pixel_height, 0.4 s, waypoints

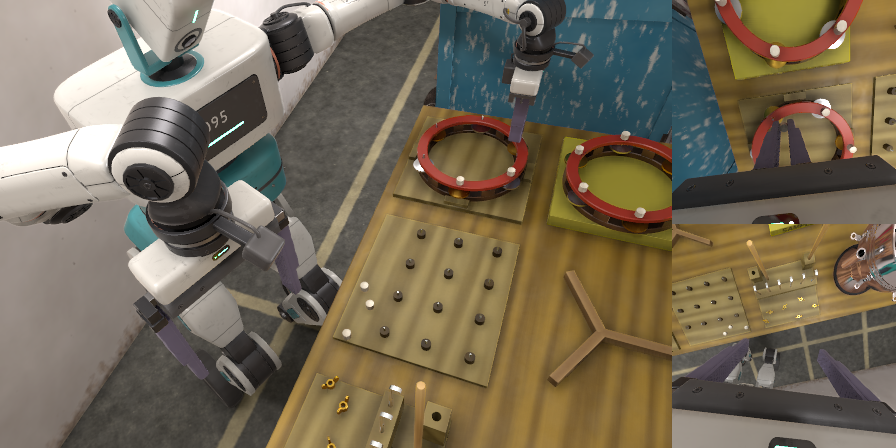R -157 502 287, 0 100 0, -69 0 -72, 128. L 298 735 833, 0 100 -1, -38 -1 -93, 14. Base. Camera 820, -8 76 64, 99 11 0

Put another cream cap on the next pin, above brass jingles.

R245321318 L521129074500500500486 B500500500
